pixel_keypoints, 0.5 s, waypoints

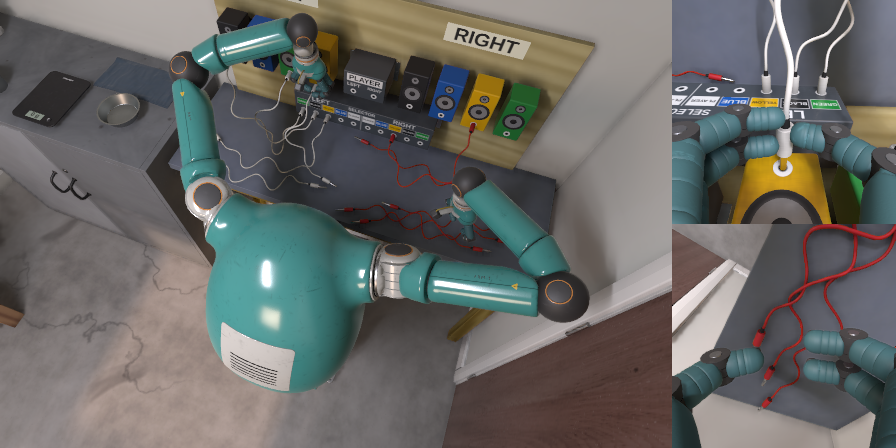R 339 4 1131, 19 41 89, -24 -86 44, 27, tips 0 -23 129, 12 21 131, -12 21 131. L -63 -375 1180, 6 31 95, -93 -34 17, 4, tips 0 12 130, 12 -7 131, -12 -11 132. Base. Camera 1978, 1 -46 -89

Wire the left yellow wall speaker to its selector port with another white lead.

R626472500625510501620492498t500500500i500500500m500500500 L476250512478292510483294511t500486491i500511493m500512493 B500500500
